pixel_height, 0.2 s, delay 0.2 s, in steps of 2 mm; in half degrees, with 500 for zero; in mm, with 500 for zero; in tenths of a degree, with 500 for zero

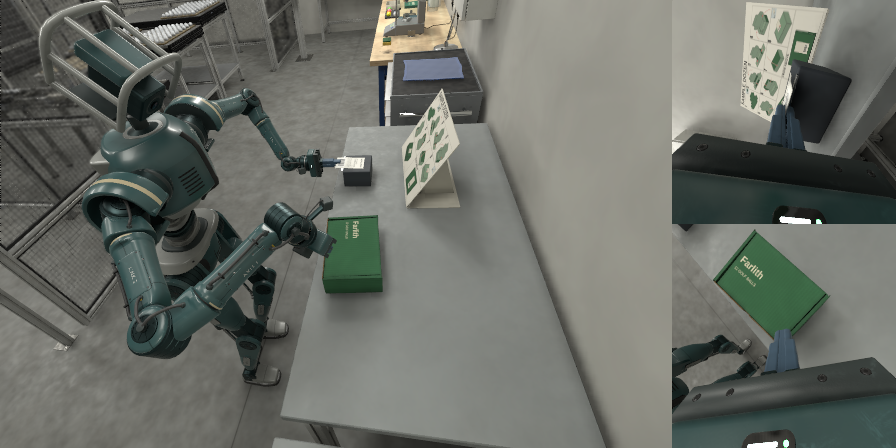R -91 612 545, 30 87 40, 79 0 -61, 0. L -75 742 1124, 99 -1 -14, 1 100 0, 0. Base. Camera 1701, -8 69 72, 99 11 0

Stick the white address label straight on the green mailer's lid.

R356241531500500500500 L331154497500500500499 B500500500
